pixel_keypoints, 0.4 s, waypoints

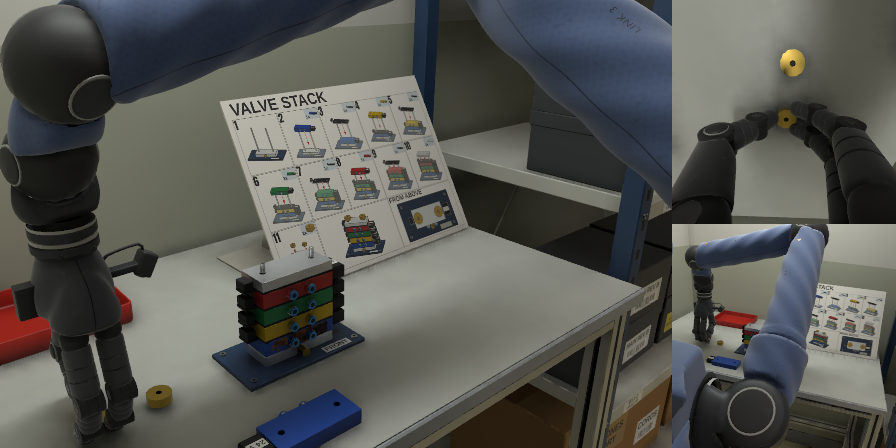R -247 188 637, 0 93 36, 63 28 -72, 14, tips 0 -19 175, 15 17 178, -15 18 178. Base. Camera 427, 0 -93 -36

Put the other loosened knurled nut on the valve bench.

R240618500251761503264790496t500497500i500504500m500504500 B500500500
